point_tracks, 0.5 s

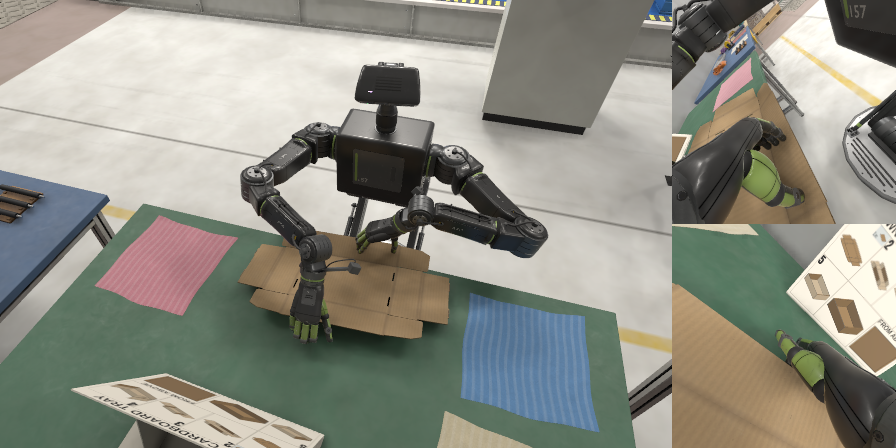R -52 265 1113, 3 63 78, -22 76 -61, 0, tips 65 96 80, 23 80 105, 4 84 111, -13 78 106, -30 76 107. L 127 69 1274, 2 68 73, 97 18 -19, 76, tips 15 -1 124, 21 -92 125, 4 -93 125, -12 -93 122, -27 -93 108. Base. Camera 1014, -2 -68 -73
0: (311.7, 301.5, 1.020)
1: (316.1, 320.2, 1.119)
2: (314.1, 327.0, 1.107)
3: (0.065, 0.096, 0.080)
4: (0.023, 0.080, 0.105)
5: (0.004, 0.084, 0.111)
6: (-0.013, 0.078, 0.106)
7: (-0.030, 0.076, 0.107)
10: (379.7, 218.3, 1.186)
11: (393.1, 248.8, 1.265)
12: (361.6, 242.7, 1.283)
13: (0.015, -0.001, 0.124)
14: (0.021, -0.092, 0.125)
15: (0.004, -0.093, 0.125)
16: (-0.012, -0.093, 0.122)
17: (-0.027, -0.093, 0.108)
base: (0.000, 0.000, 0.000)

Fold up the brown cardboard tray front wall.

0: (313.6, 293.5, 1.022)
1: (317.9, 312.8, 1.122)
2: (315.9, 319.5, 1.110)
3: (0.064, 0.096, 0.079)
6: (-0.013, 0.079, 0.106)
7: (-0.031, 0.084, 0.108)
10: (379.5, 218.4, 1.186)
11: (393.0, 248.9, 1.265)
12: (361.6, 242.9, 1.283)
14: (0.020, -0.092, 0.125)
17: (-0.028, -0.094, 0.107)
